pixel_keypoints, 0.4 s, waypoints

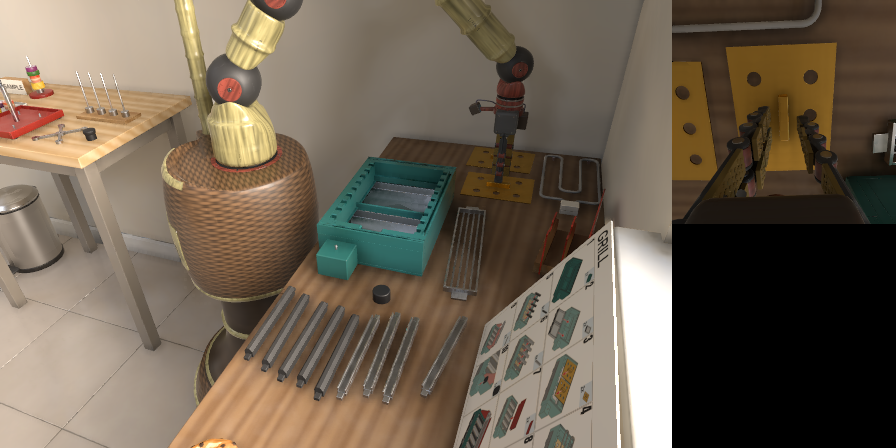R 429 -137 1299, 6 83 55, -37 53 -76, 30. Base. Camera 1458, -6 -83 -55

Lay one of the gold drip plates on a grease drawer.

R666371511661430501661435519 B500500500
